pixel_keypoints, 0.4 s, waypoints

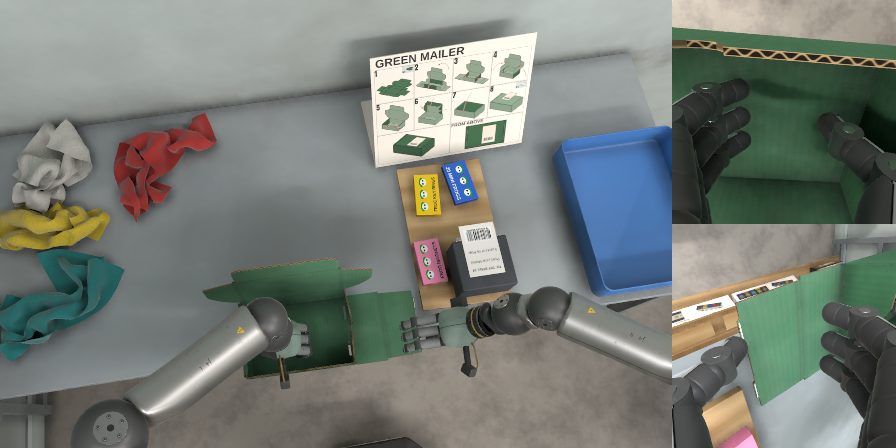R 176 236 1235, -62 32 72, -78 -11 -62, 56, tips 0 -38 145, 23 36 147, 0 36 147, -23 36 147. L -114 258 1256, 0 32 95, -99 13 -4, 51, tips 0 35 145, 23 -34 146, 0 -34 147, -23 -34 147. Base. Camera 1302, 0 -32 -95

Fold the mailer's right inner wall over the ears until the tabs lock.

R623656529593672528566673526t500500500i500500500m500500501r500500500 L442672515430687514465679514t500500500i500500500m500500500r500500500 B500500500
